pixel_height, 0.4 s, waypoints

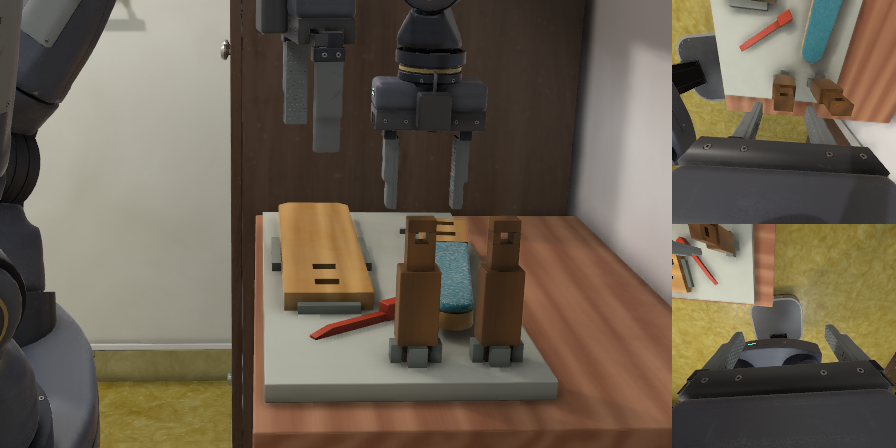R -18 170 890, 0 100 0, 24 0 -97, 110. L 97 276 1058, 0 100 0, 100 0 7, 57. Camera 483, 1 28 96, 100 -2 0

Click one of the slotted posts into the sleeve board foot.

R309122313500500500500 L419253143
